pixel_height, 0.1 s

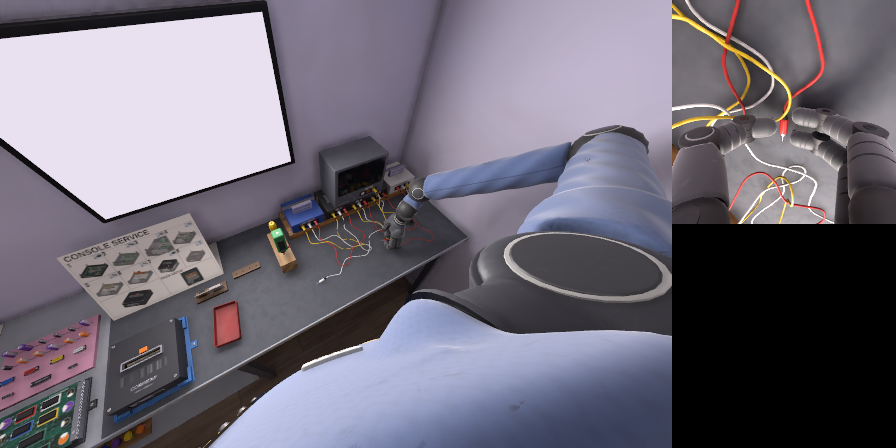R 247 914 619, -12 99 12, 16 14 -98, 16, tips 0 -20 159, 15 18 160, -15 19 161. Base. Head -29 52. Camera 927, 0 79 62, 100 0 0

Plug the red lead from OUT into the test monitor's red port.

R386239007500500500501t500500500i500500500m500501500 B500500500 E499500
